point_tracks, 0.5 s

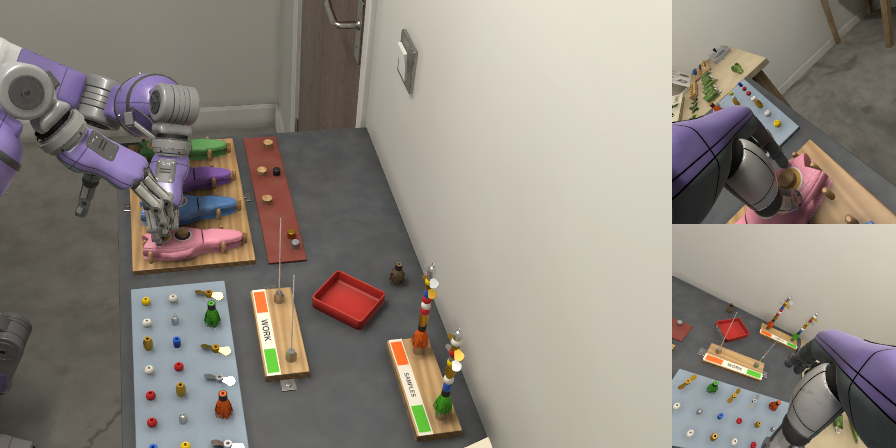R -289 -15 1207, -6 76 65, 100 9 -2, 96, tips 15 -12 123, 21 106 124, 4 106 125, -13 107 122. L -307 10 1553, -6 76 64, 6 -64 76, 16, tips 15 -25 125, 15 -69 126, 6 -44 69, -10 -40 64. Base. Camera 1088, 6 -76 -65
0: (114.3, 140.0, 1.129)
1: (81.5, 208.6, 1.208)
2: (165.8, 215.9, 1.206)
3: (0.015, -0.012, 0.123)
4: (0.021, 0.106, 0.124)
5: (0.004, 0.106, 0.125)
6: (-0.013, 0.107, 0.122)
10: (155.0, 174.5, 1.475)
11: (162.2, 222.3, 1.566)
12: (157.8, 235.7, 1.539)
13: (0.015, -0.025, 0.125)
14: (0.015, -0.069, 0.126)
15: (0.006, -0.044, 0.069)
16: (-0.010, -0.040, 0.064)
base: (0.000, 0.000, 0.000)

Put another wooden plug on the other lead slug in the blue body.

10: (165.6, 156.7, 1.469)
11: (171.6, 205.8, 1.560)
12: (168.5, 219.1, 1.532)
15: (0.007, -0.044, 0.073)
16: (-0.010, -0.040, 0.065)
